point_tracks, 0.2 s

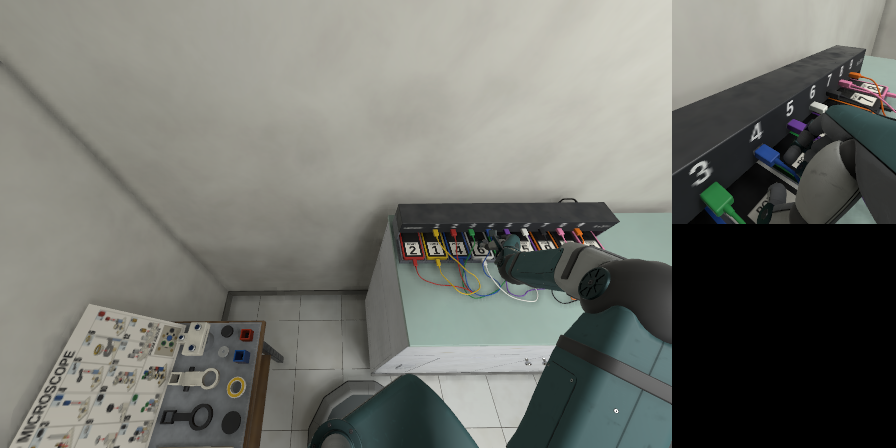R 506 53 839, -20 -7 98, 95 -26 18, 15, tips 17 26 106, 17 68 108, 6 44 75. Base. Head 60 55. Camera 784, 0 -57 -82
0: (519.5, 244.3, 0.722)
1: (482.0, 240.4, 0.836)
2: (490.7, 237.6, 0.842)
3: (0.017, 0.026, 0.106)
4: (0.017, 0.068, 0.108)
5: (0.006, 0.044, 0.075)
base: (0.000, 0.000, 0.000)
head: (1.046, 0.959)

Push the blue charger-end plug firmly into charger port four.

0: (518.5, 243.0, 0.724)
1: (481.2, 239.4, 0.838)
2: (490.0, 236.5, 0.845)
